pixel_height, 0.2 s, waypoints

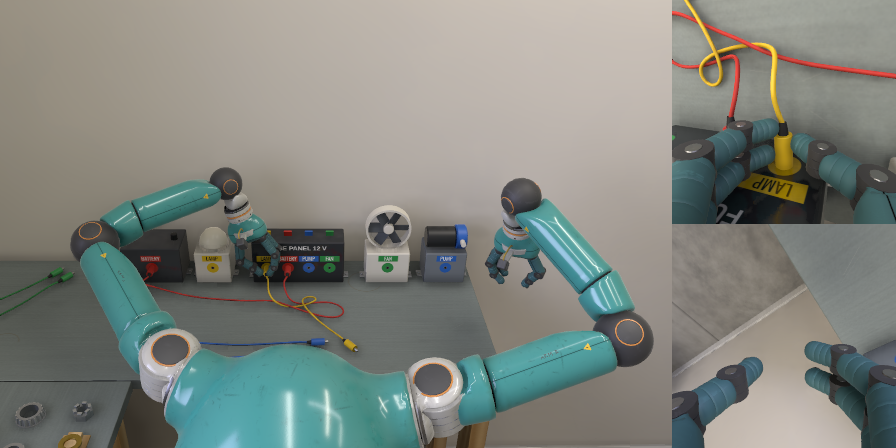R 385 768 1104, 15 95 26, -86 0 52, 32, tips 0 -25 145, 12 24 147, -12 24 146. L -158 850 1246, 33 94 -3, -94 33 4, 10, tips 0 14 144, 12 -12 146, -12 -14 145. Base. Camera 905, 1 50 86, 100 -1 0

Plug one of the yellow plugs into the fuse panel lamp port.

R513277138500500500501t500499500i500501500m500500500 L266263078505502503524t500513501i500488502m500489501
